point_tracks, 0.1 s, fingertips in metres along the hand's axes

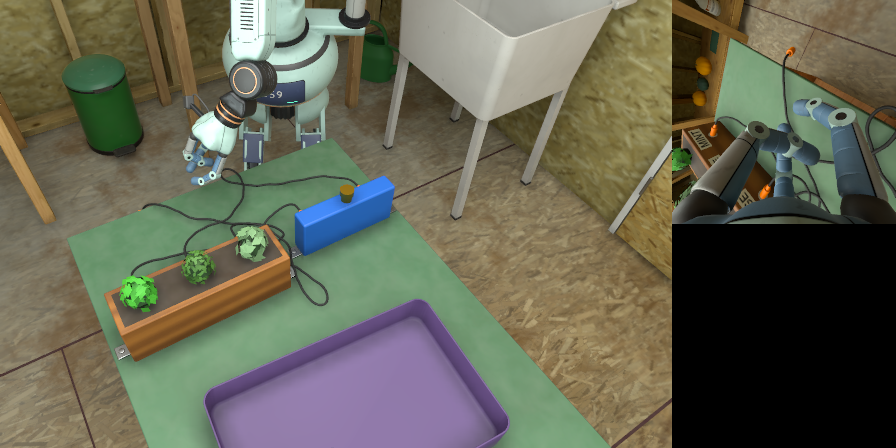R -311 -111 1154, -61 67 43, 69 16 71, 31, tips 0 29 102, 18 10 147, -18 11 146. Base. Camera 1723, 4 -64 -77
0: (217.6, 128.8, 1.102)
1: (177.8, 167.8, 1.136)
2: (198.9, 173.4, 1.172)
3 thumb: (0.000, 0.029, 0.102)
4 index: (0.018, 0.010, 0.147)
5 middle: (-0.018, 0.011, 0.146)
base: (0.000, 0.000, 0.000)

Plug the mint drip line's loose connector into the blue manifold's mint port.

0: (200.1, 134.8, 1.090)
1: (161.7, 167.8, 1.141)
2: (184.0, 176.3, 1.169)
